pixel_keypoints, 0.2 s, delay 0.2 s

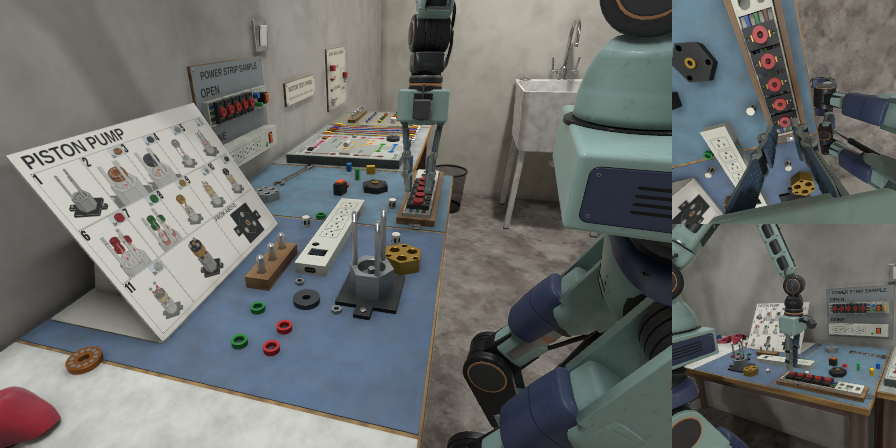R 171 -88 837, -1 95 32, 96 10 -26, 26. Base. Camera 368, -3 -90 -44

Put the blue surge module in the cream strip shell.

R566311546553396549574398553 B500500500
